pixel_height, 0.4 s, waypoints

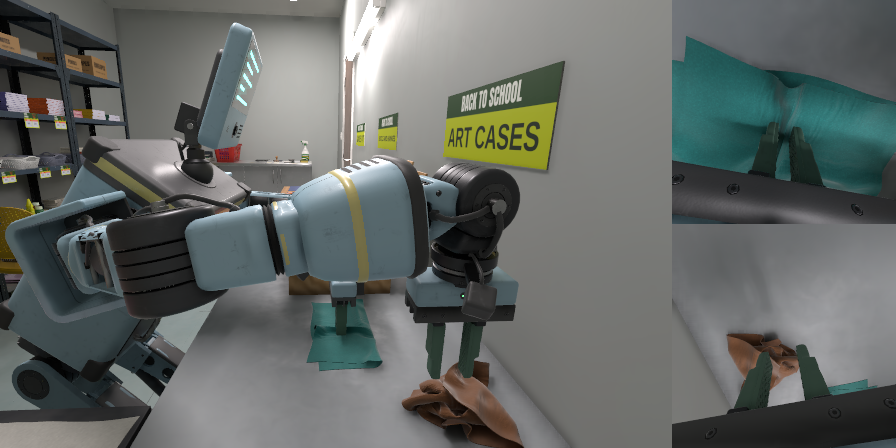R 143 265 373, 0 100 5, -100 1 -7, 29. L 16 384 668, 0 100 1, -7 -1 100, 14. Base. Camera 398, 0 23 97, 100 -2 0

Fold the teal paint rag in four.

R449364133 L340326013500500500512 B500500500
